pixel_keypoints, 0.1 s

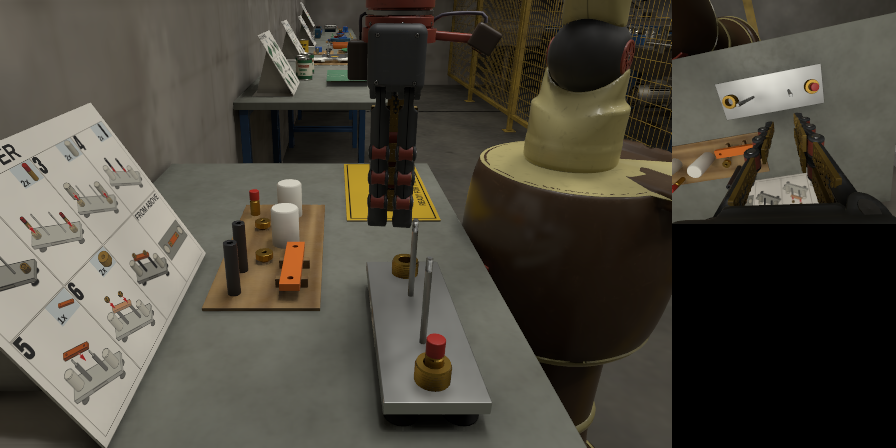R 59 -26 546, 0 91 41, -14 40 -91, 32. Camera 410, 0 -91 -41

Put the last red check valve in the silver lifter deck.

R532279580533426574525450575
